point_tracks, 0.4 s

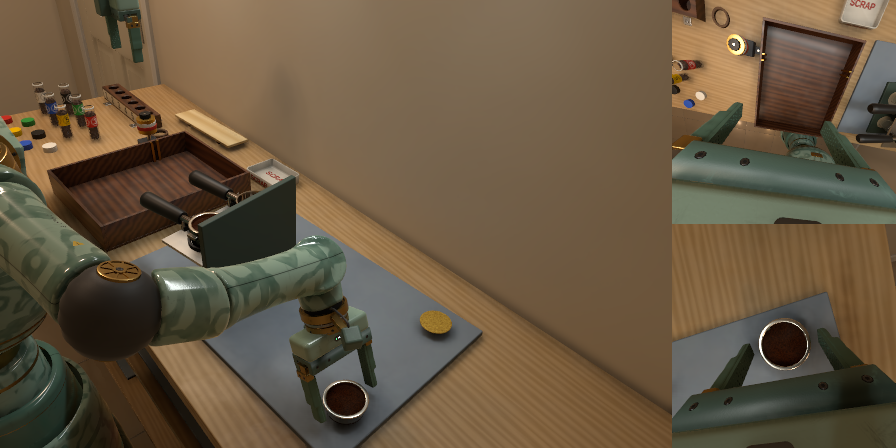R 14 255 784, 21 93 28, -77 34 -54, 90. L -466 -388 1168, -5 82 57, 65 46 -61, 110. Base. Camera 694, 4 -82 -56
0: (326.6, 323.0, 0.750)
1: (370.9, 375.5, 0.814)
2: (315.1, 413.5, 0.754)
10: (115.3, -9.5, 1.100)
11: (137.7, 56.1, 1.128)
12: (114.1, 41.2, 1.207)
base: (0.000, 0.000, 0.000)

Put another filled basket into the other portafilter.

0: (327.0, 323.8, 0.750)
1: (362.9, 381.8, 0.805)
2: (325.1, 407.8, 0.764)
10: (115.2, -9.6, 1.100)
11: (137.6, 56.1, 1.128)
12: (114.0, 41.2, 1.207)
